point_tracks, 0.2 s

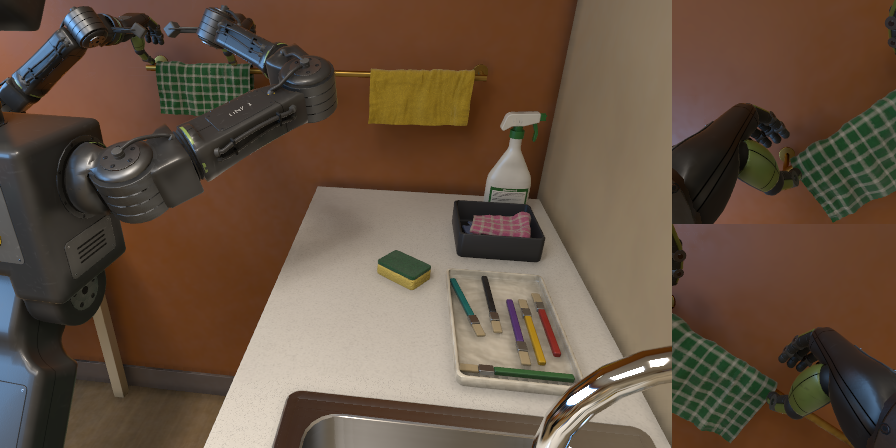R -245 -418 1216, 2 35 94, 3 -94 35, 44, tips 15 18 124, 21 77 125, 4 77 125, -13 78 122, -27 80 109. L -451 -432 1247, 16 35 92, -18 93 -33, 45, tips 15 -17 124, 21 -77 126, 4 -78 125, -13 -78 121, -27 -80 109. Base. Camera 1483, 0 -89 -46
0: (222.6, 13.6, 1.103)
1: (232.5, 61.2, 1.204)
2: (235.1, 39.6, 1.227)
3: (0.015, 0.018, 0.124)
4: (0.021, 0.077, 0.125)
5: (0.004, 0.077, 0.125)
6: (-0.013, 0.078, 0.122)
7: (-0.027, 0.080, 0.109)
10: (127.3, 13.4, 1.136)
11: (149.4, 59.9, 1.236)
12: (157.1, 38.5, 1.257)
13: (0.015, -0.017, 0.124)
14: (0.021, -0.077, 0.126)
15: (0.004, -0.078, 0.125)
16: (-0.013, -0.078, 0.121)
17: (-0.027, -0.080, 0.109)
base: (0.000, 0.000, 0.000)

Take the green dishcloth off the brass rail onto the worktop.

0: (224.5, 20.5, 1.119)
1: (234.1, 67.4, 1.220)
2: (236.8, 45.2, 1.243)
3: (0.015, 0.016, 0.124)
5: (0.004, 0.078, 0.125)
7: (-0.028, 0.080, 0.109)
10: (131.7, 19.6, 1.153)
11: (153.0, 65.2, 1.253)
12: (160.8, 43.5, 1.275)
13: (0.015, -0.016, 0.124)
14: (0.021, -0.077, 0.125)
15: (0.004, -0.077, 0.125)
